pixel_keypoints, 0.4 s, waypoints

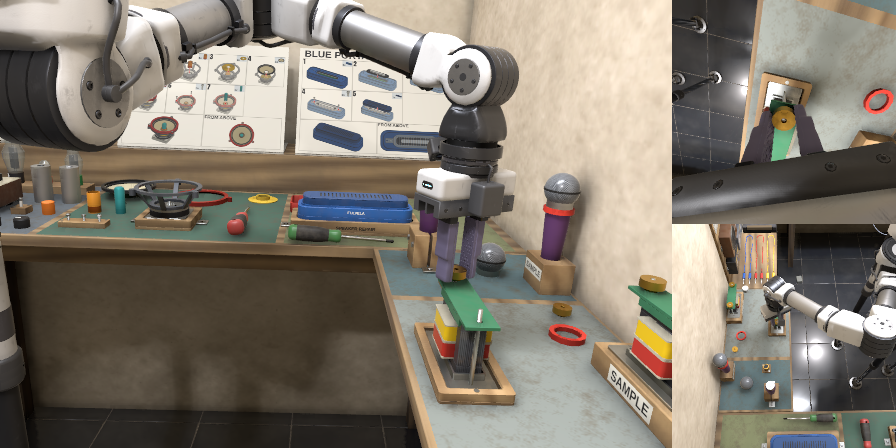R 145 54 648, -5 96 29, 88 -9 46, 25. Base. Camera 329, 5 -96 -29

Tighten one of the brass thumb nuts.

R629419501610562522626567478 B500500500
